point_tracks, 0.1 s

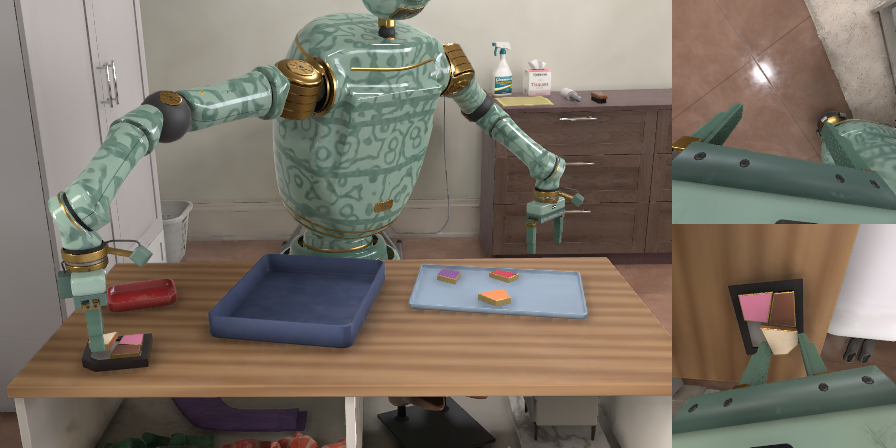R -378 179 1230, 3 95 30, 29 28 -91, 40. L 560 52 2088, 4 95 30, -74 23 -63, 110. Camera 1216, -3 -95 -30
0: (86.3, 265.0, 1.193)
1: (96.0, 328.3, 1.257)
2: (96.3, 344.0, 1.203)
10: (545.2, 199.3, 2.052)
11: (529.3, 248.4, 2.047)
12: (557.2, 236.6, 2.129)

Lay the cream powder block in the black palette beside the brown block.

0: (85.5, 266.5, 1.194)
1: (95.3, 330.0, 1.257)
2: (95.5, 345.1, 1.205)
